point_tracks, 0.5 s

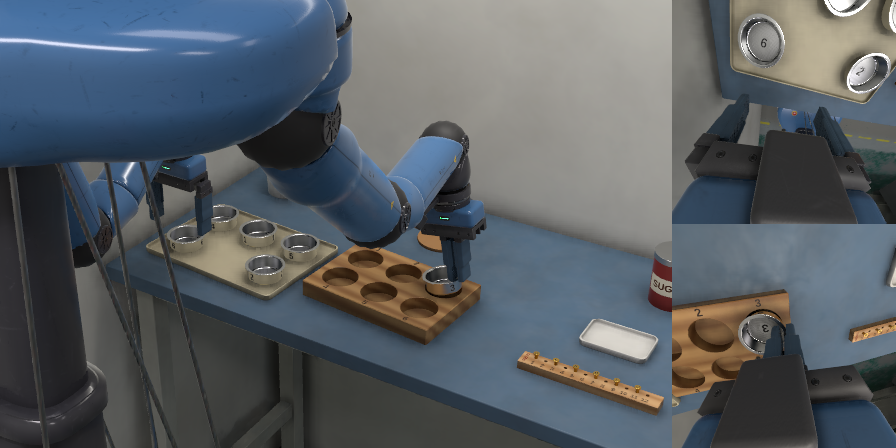R 202 78 1840, 15 91 39, 83 10 -54, 8. L -268 -9 1929, 0 88 48, 85 26 -47, 94. Camera 1027, 0 -88 -48
0: (449.8, 203.8, 1.793)
1: (450.4, 269.6, 1.848)
2: (465.4, 271.7, 1.833)
10: (174.5, 154.5, 1.871)
11: (205.5, 226.1, 1.902)
12: (153.7, 209.3, 1.955)

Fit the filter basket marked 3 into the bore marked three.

0: (454.4, 210.0, 1.794)
1: (452.1, 274.5, 1.851)
2: (463.0, 276.8, 1.841)
10: (174.4, 154.5, 1.871)
11: (205.5, 226.2, 1.902)
12: (153.7, 209.3, 1.955)
